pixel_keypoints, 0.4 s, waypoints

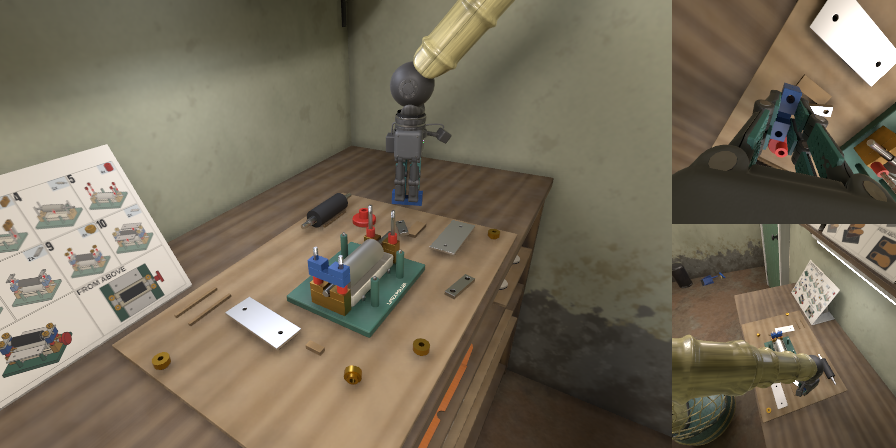R 162 -75 896, 5 87 49, -26 48 -84, 20. Base. Camera 464, -5 -87 -48

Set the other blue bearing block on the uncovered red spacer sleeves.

R553337306556427316549436324 B500500500
